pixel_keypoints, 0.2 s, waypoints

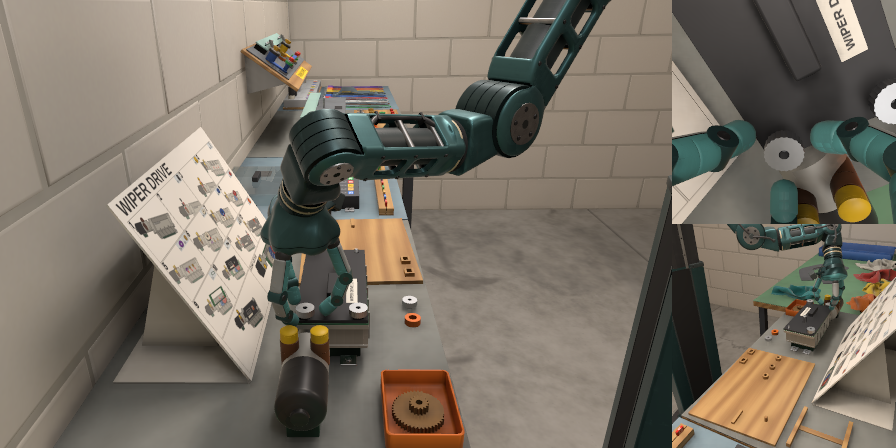R -43 109 695, 2 92 39, 51 33 -80, 40, tips 0 -29 152, 24 14 152, -25 14 153. Base. Camera 1329, -2 -92 -39

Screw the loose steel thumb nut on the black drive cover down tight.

R462493504449605493486626514t500500501i500501500m500500500 B500500500
